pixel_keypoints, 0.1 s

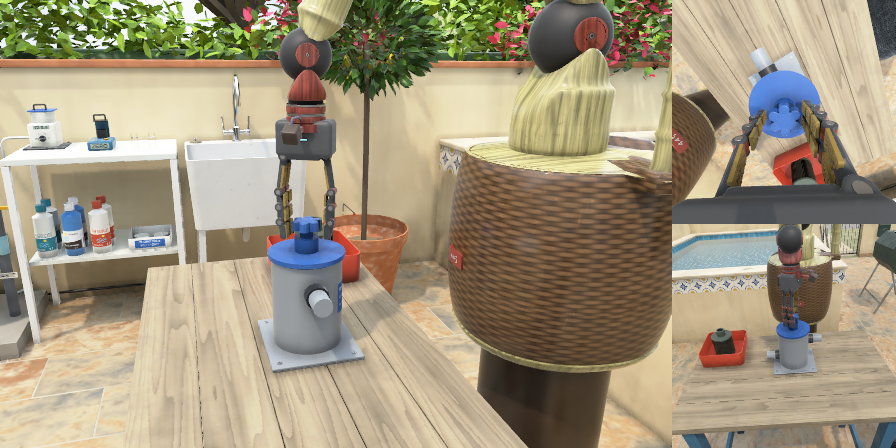R -50 3 897, -1 95 30, -98 -6 17, 58. Camera 1291, 0 -95 -30

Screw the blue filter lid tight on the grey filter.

R470397500492499519448504481
